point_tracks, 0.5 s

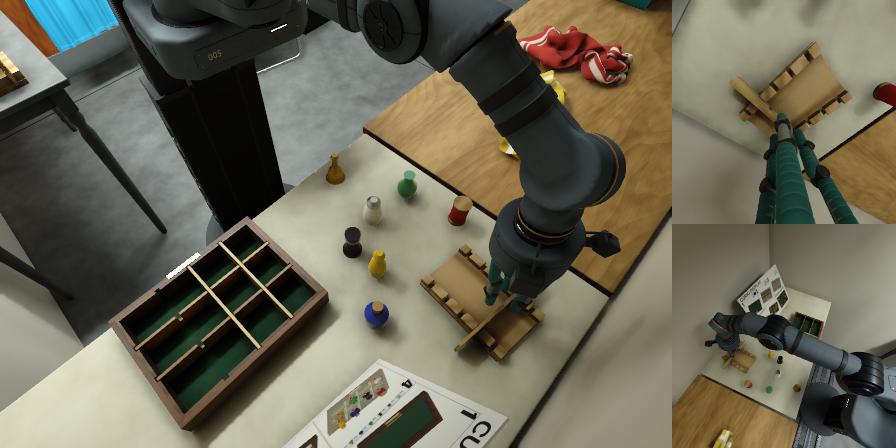R 274 117 631, 13 58 81, -61 -60 52, 29. Base. Camera 672, -3 -54 -84
0: (523.2, 257.7, 0.534)
1: (516.5, 305.7, 0.618)
2: (491.2, 284.7, 0.644)
base: (0.000, 0.000, 0.000)

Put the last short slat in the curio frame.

0: (521.1, 262.3, 0.544)
1: (515.0, 309.1, 0.628)
2: (490.1, 288.2, 0.653)
